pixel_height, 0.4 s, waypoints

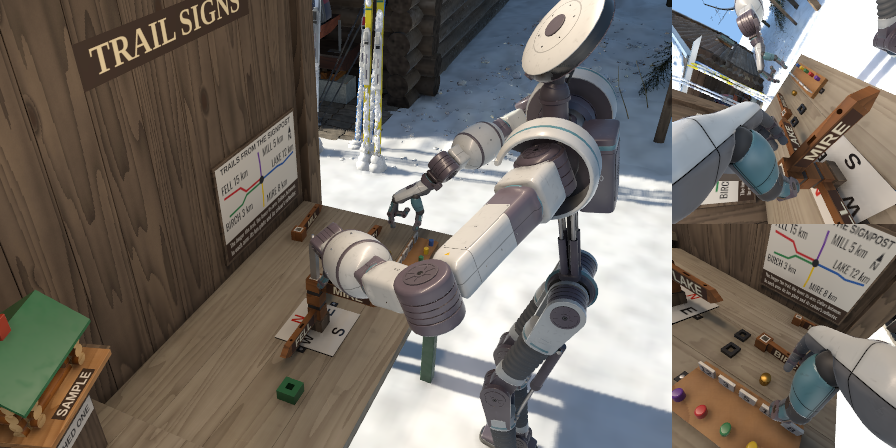R 205 1223 1817, -6 98 -18, -96 0 29, 37, tips 21 18 153, 21 97 155, 9 54 93. L -54 1126 1420, -38 91 19, -45 0 -89, 63, tips 22 -16 153, 30 -99 155, 6 -99 155. Base. Camera 1347, -2 56 83, 100 3 0

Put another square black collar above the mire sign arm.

R388234107487450501501t500500500i500500500m500500500 L342277241497455488499t500500500i500500500m500500500 B500500500
